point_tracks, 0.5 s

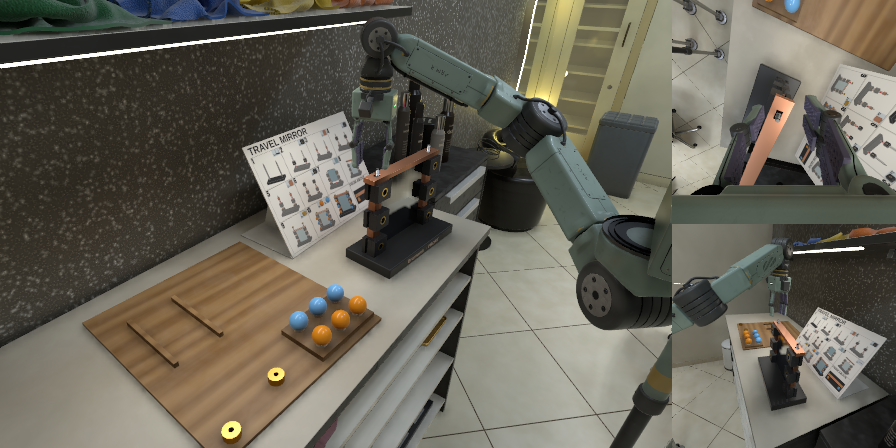R 78 -143 936, -1 87 50, -95 -17 28, 51. Base. Camera 625, 1 -87 -50
0: (373.8, 102.7, 0.876)
1: (386.4, 159.9, 0.926)
2: (355.2, 155.7, 0.946)
base: (0.000, 0.000, 0.000)

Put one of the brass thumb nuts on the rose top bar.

0: (340.8, 125.8, 0.798)
1: (357.1, 184.4, 0.859)
2: (322.0, 184.2, 0.857)
